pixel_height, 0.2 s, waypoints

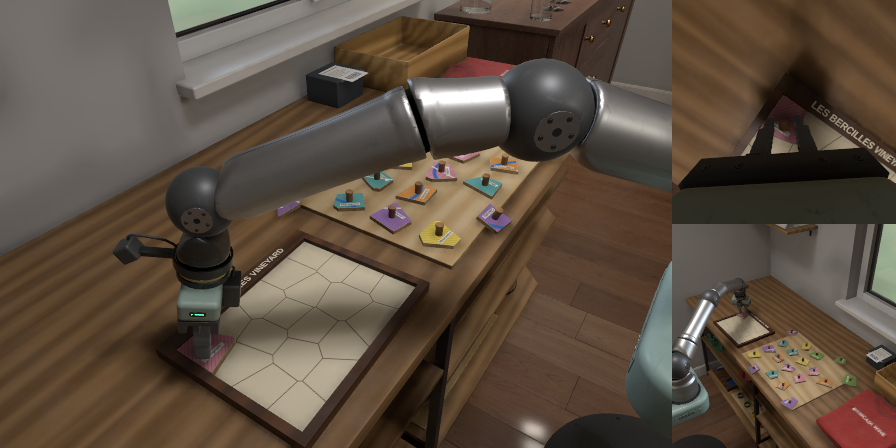R -200 518 449, -19 98 -1, -9 0 100, 29. Camera 555, -3 60 80, 100 4 0

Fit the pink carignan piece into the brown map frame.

R203337039500500500501
